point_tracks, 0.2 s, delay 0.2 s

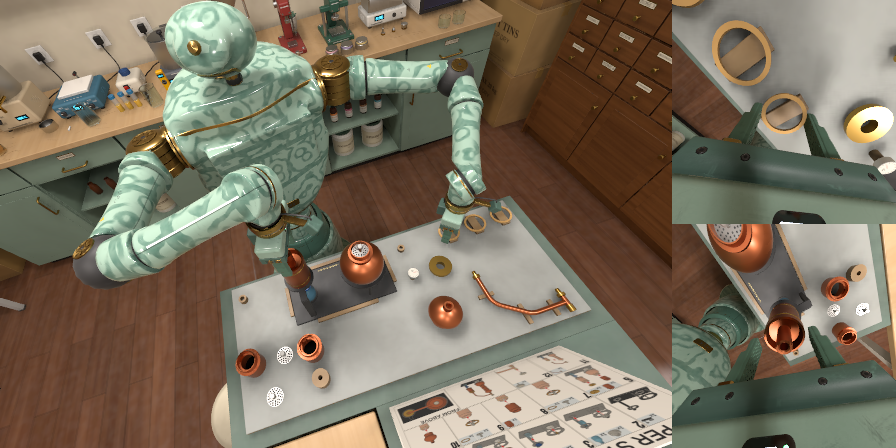R -102 66 636, 13 55 83, 2 83 -56, 66. L 327 17 868, 13 55 83, -47 77 -44, 59. Base. Camera 804, -13 -55 -83
0: (269.1, 223.1, 0.537)
1: (288.1, 236.8, 0.660)
2: (285.1, 273.1, 0.612)
10: (456.8, 204.0, 0.769)
11: (444.0, 239.9, 0.851)
12: (452.4, 218.5, 0.886)
base: (0.000, 0.000, 0.000)

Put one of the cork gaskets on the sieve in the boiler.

0: (256.1, 220.5, 0.516)
1: (277.8, 235.0, 0.639)
2: (274.6, 272.4, 0.591)
10: (455.2, 198.2, 0.741)
11: (442.3, 235.6, 0.823)
12: (450.8, 214.4, 0.857)
